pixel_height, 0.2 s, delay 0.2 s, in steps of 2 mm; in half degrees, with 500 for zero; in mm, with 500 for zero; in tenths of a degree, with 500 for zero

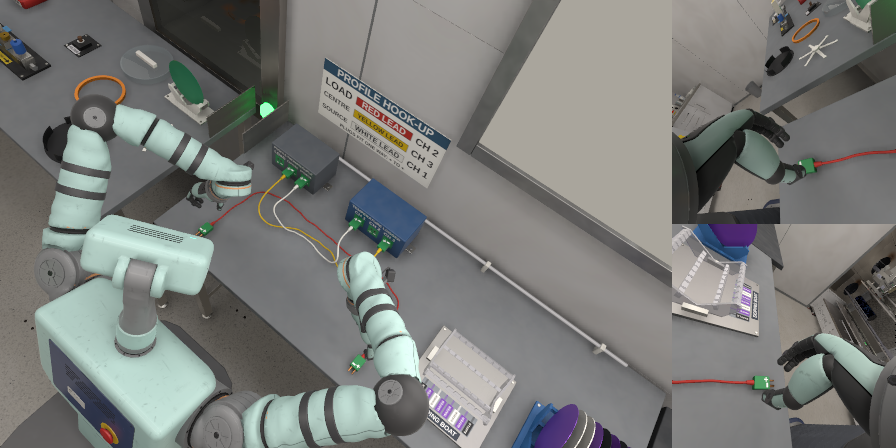R 197 1014 316, 5 100 6, 25 4 -97, 39, tips 13 14 104, 18 65 106, 3 65 105. L -202 1013 652, 7 100 5, 96 -5 -27, 38, tips 13 -14 105, 17 -65 105, 3 -65 105. Base. Camera 1900, 10 85 52, 99 -12 0

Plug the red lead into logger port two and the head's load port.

R364346436486476518499t500500500i500500500m500500500 L205209437482526514501t500500500i500499500m500500500 B500500500
